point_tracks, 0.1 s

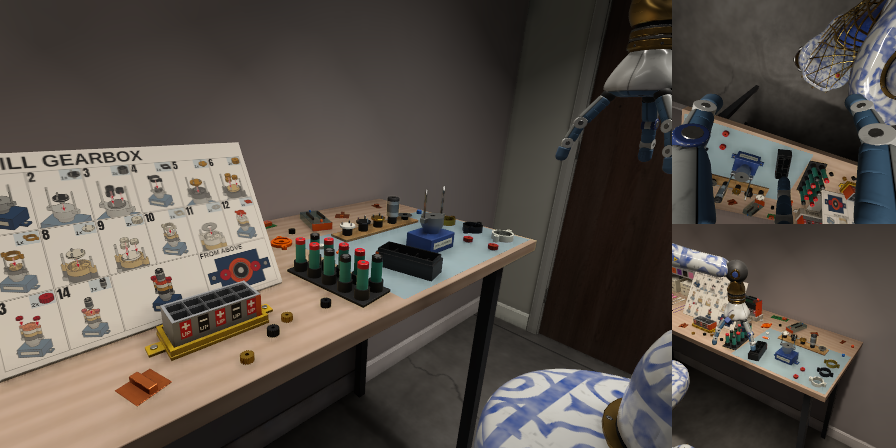R 450 -106 554, -2 95 31, -85 14 -50, 142, tips 0 -82 147, 71 41 147, -71 41 147. Base. Camera 332, 2 -95 -30
0: (644.8, 72.1, 0.518)
1: (644.2, 152.8, 0.595)
2: (597.8, 157.9, 0.514)
3: (0.000, -0.082, 0.147)
4: (0.071, 0.041, 0.147)
5: (-0.071, 0.041, 0.147)
base: (0.000, 0.000, 0.000)

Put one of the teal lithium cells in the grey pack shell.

0: (642.8, 72.9, 0.520)
1: (642.7, 153.3, 0.597)
2: (596.3, 158.3, 0.516)
base: (0.025, -0.007, 0.000)
